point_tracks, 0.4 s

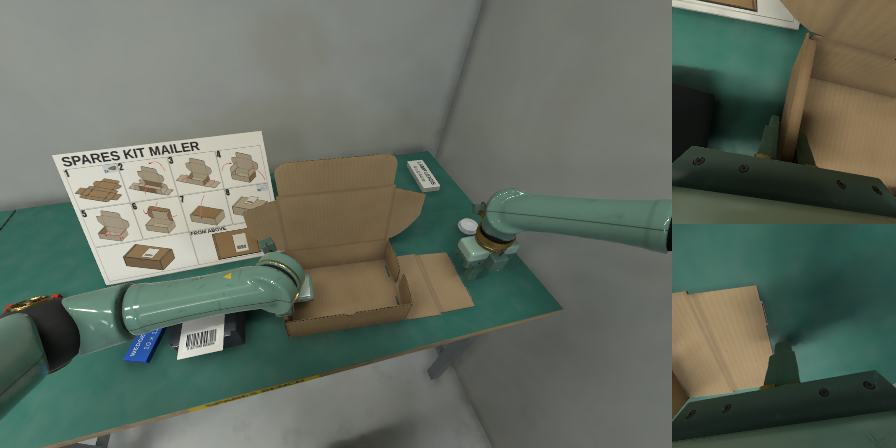R 318 118 655, 0 69 73, 98 -16 15, 0. L -106 160 616, -7 34 94, 99 -10 11, 15. Base. Head 0 47. Camera 1381, 0 -68 -73
0: (489.8, 240.3, 0.568)
1: (465.6, 273.7, 0.654)
2: (473.2, 272.1, 0.657)
10: (281.0, 288.6, 0.504)
11: (295.2, 294.0, 0.618)
12: (279.4, 296.0, 0.614)
base: (0.000, 0.000, 0.000)
head: (0.001, 0.819)

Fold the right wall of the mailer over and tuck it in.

0: (489.3, 237.0, 0.573)
1: (465.4, 270.5, 0.659)
2: (473.0, 269.0, 0.662)
10: (281.8, 293.2, 0.509)
11: (295.4, 296.4, 0.624)
12: (279.7, 298.4, 0.621)
head: (0.001, 0.821)
